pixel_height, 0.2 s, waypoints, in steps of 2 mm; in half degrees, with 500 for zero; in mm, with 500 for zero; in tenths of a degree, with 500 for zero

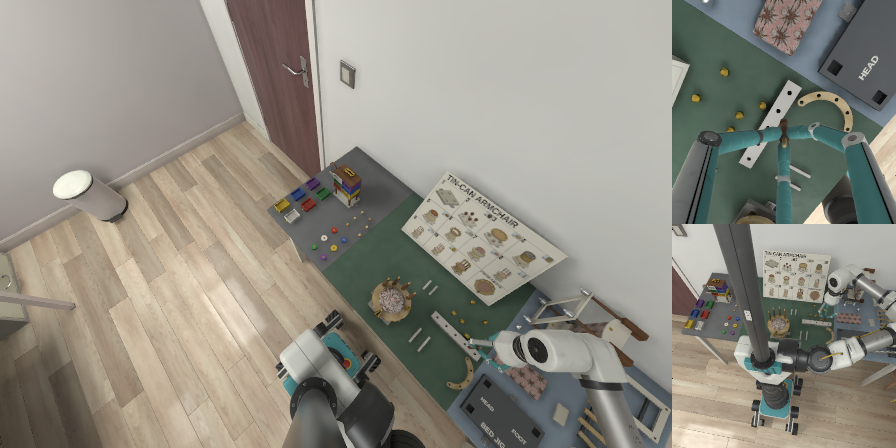R 443 851 -5, -1 100 1, -73 0 -69, 8, tips 0 -10 199, 9 5 199, -10 6 200. Base. Camera 1774, -1 89 45, 100 1 0

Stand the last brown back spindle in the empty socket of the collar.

R464336475501500502492t500504499i495498498m506497498 B500500500
